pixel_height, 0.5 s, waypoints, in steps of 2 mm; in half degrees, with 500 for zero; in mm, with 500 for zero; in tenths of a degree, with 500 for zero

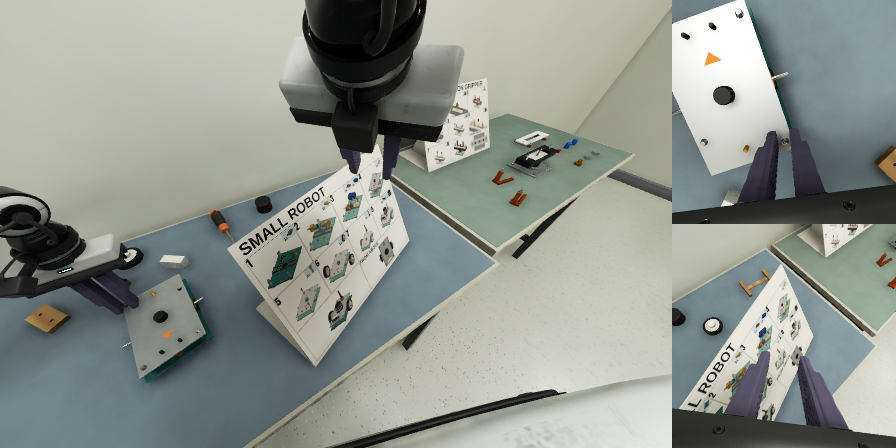R 50 171 283, 18 82 54, 95 1 -32, 36. L -452 463 212, -2 100 -5, -85 -4 -52, 16. Base. Camera 1374, 0 72 70, 100 0 0

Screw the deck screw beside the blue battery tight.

R370165601500500500500 L124303455504375501500 B500500500
